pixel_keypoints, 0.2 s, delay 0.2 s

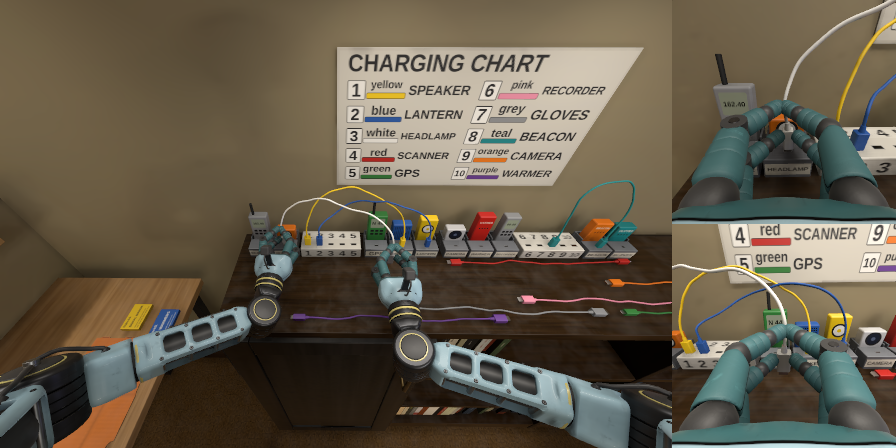R 128 69 610, 0 -68 73, 100 0 0, 0, tips 19 -3 131, 19 6 132, -19 13 131, -19 -14 130. L -143 30 695, 3 -71 71, 100 2 -1, 0, tips 19 2 131, 19 -7 132, -19 -6 130, -19 16 130. Base. Head 0 43. Camera 576, 0 -73 -68

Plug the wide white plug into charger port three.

R564614499t500528480i500458464m500460470r500539473 L436578511t500471479i500542465m500536471r500462475 B500500500 E500500
